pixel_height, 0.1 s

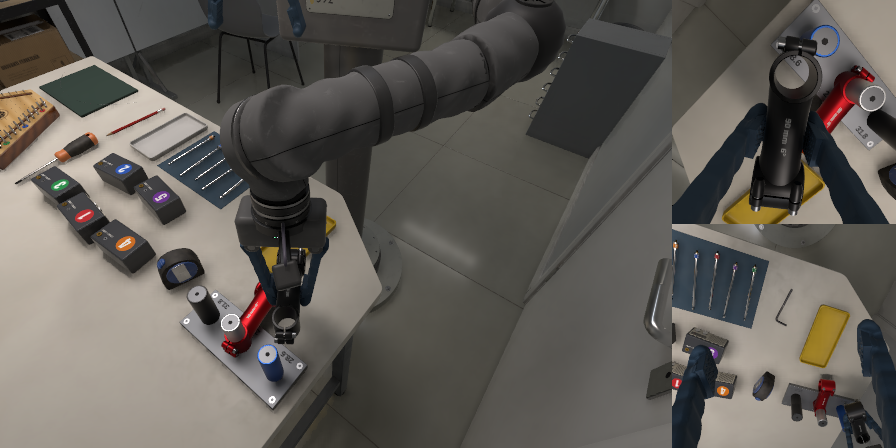R -124 232 605, 0 100 0, 98 0 -18, 124. L -61 453 246, -2 99 -11, -100 -2 1, 27. Camera 586, 1 77 63, 100 -1 0

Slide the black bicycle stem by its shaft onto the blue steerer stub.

L287292134501503499490
